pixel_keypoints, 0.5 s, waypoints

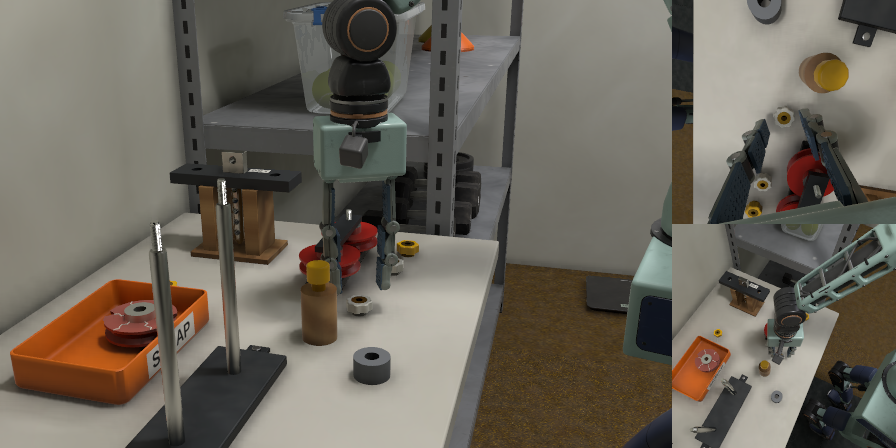R 27 56 881, 1 94 34, -99 7 -16, 44. Base. Camera 405, -1 -94 -34

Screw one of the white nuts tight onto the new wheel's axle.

R522457512548597511495603511
